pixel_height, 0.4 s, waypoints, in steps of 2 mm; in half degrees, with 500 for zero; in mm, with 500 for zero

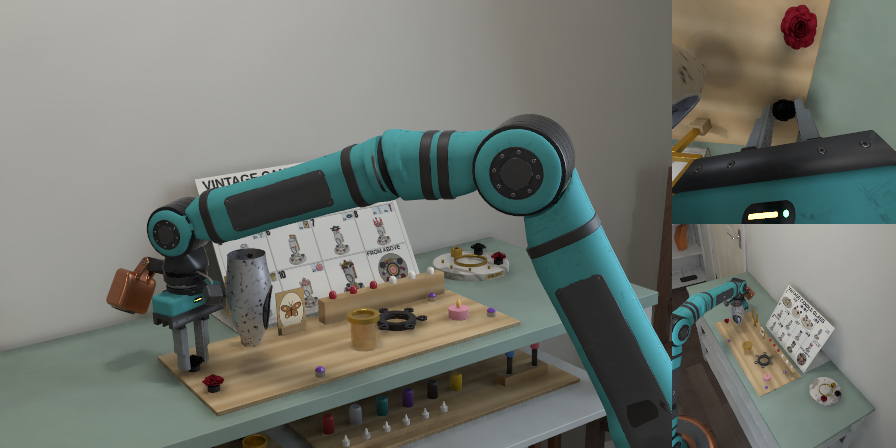R -259 594 1356, 0 100 0, -62 0 -78, 30. Camera 1424, -1 27 96, 100 4 0

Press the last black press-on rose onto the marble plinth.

R189327441500499500470
